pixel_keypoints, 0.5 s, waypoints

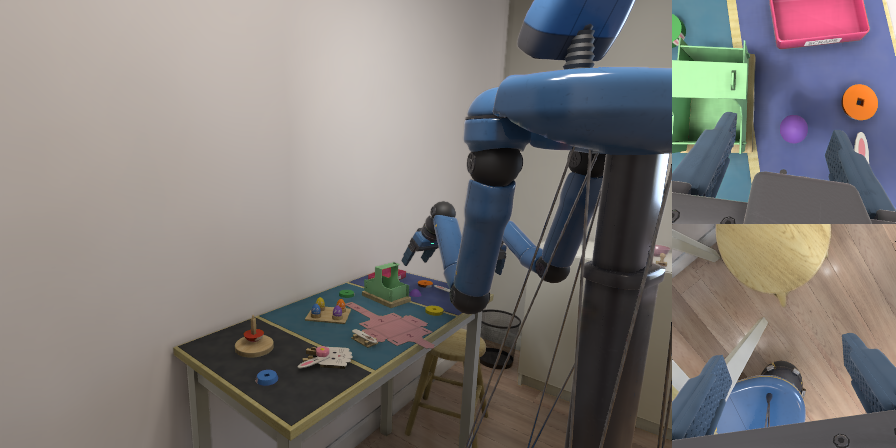R 621 198 1661, -5 94 33, 92 -8 38, 94. L 282 125 1450, -28 72 64, 87 -9 48, 78. Base. Camera 554, 0 -98 -20

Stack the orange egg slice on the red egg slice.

R656530500 L603535574602563568581567580 B500500500
